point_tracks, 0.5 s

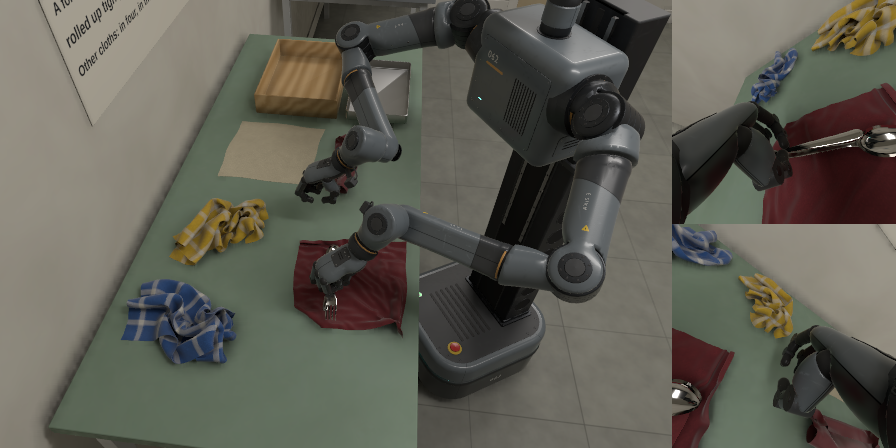R -45 -57 1258, -1 68 73, -96 -22 19, 7, tips 17 30 107, 25 63 109, 6 44 74, -13 40 66. L -10 140 1112, -1 68 73, 95 -22 22, 0, tips 17 -36 107, 24 -52 109, 6 -44 66, -13 -42 59. Base. Camera 963, 1 -68 -73
0: (316.3, 163.8, 1.170)
1: (322.2, 201.5, 1.255)
2: (311.9, 199.2, 1.260)
3: (0.017, 0.030, 0.107)
4: (0.025, 0.063, 0.109)
5: (0.006, 0.044, 0.074)
6: (-0.013, 0.040, 0.066)
10: (330.9, 251.4, 1.024)
11: (334.7, 284.7, 1.114)
12: (326.2, 287.0, 1.110)
13: (0.017, -0.036, 0.107)
14: (0.024, -0.052, 0.109)
15: (0.006, -0.044, 0.066)
16: (-0.013, -0.042, 0.059)
base: (0.000, 0.000, 0.000)

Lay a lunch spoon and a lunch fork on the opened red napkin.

0: (315.1, 158.3, 1.183)
1: (321.1, 196.0, 1.268)
2: (310.8, 193.9, 1.273)
4: (0.026, 0.063, 0.109)
5: (0.006, 0.044, 0.075)
6: (-0.013, 0.041, 0.066)
10: (332.9, 238.9, 1.052)
11: (336.5, 272.4, 1.143)
12: (328.1, 274.5, 1.138)
13: (0.019, -0.040, 0.105)
14: (0.025, -0.050, 0.107)
